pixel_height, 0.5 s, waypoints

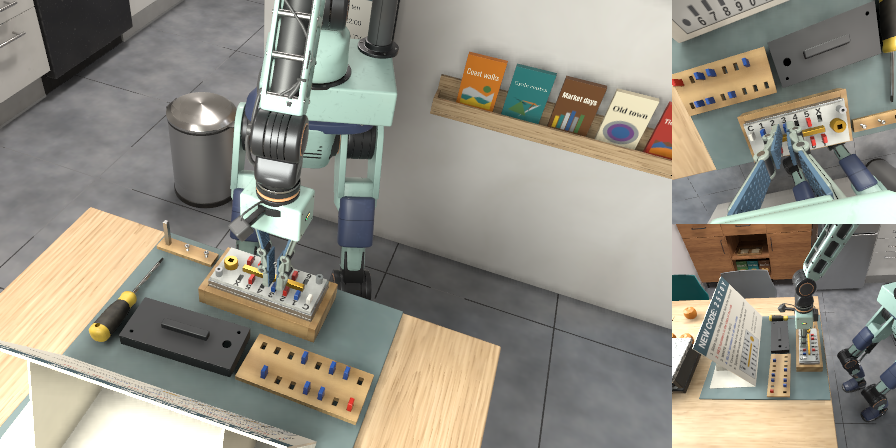R -31 761 684, 0 100 0, -94 0 34, 10. Base. Camera 864, 6 68 73, 100 -9 0

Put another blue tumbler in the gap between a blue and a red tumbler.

R301326089500500500503 B500500500
